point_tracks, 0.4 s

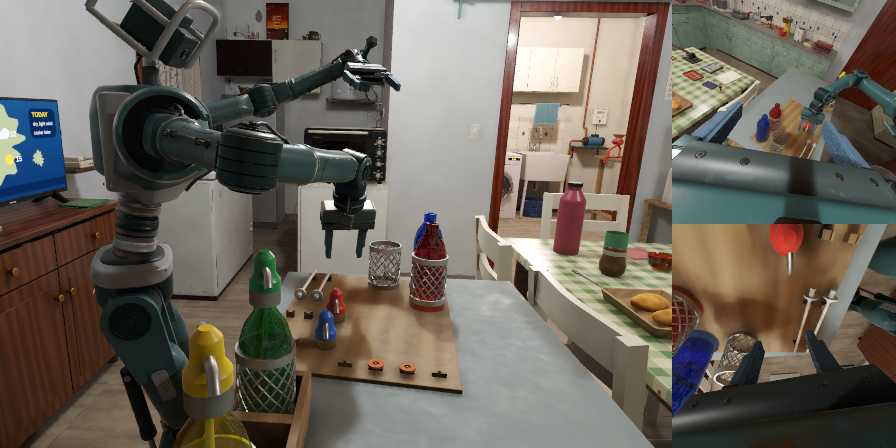R 17 61 1014, -7 83 55, -99 1 -16, 58. L 110 -373 1229, 29 57 -77, -95 5 -32, 110. Base. Camera 421, 2 -97 -23
0: (347.7, 204.3, 0.948)
1: (360.0, 250.0, 1.020)
2: (325.4, 250.9, 1.008)
10: (361.0, 70.6, 1.321)
11: (353.3, 83.5, 1.208)
12: (397.7, 85.7, 1.250)
base: (0.000, 0.000, 0.000)

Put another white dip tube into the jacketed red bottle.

0: (300.6, 232.1, 0.926)
1: (314.1, 272.6, 1.004)
2: (295.1, 271.4, 1.008)
10: (361.0, 70.4, 1.321)
11: (353.3, 83.4, 1.208)
12: (397.7, 85.6, 1.249)
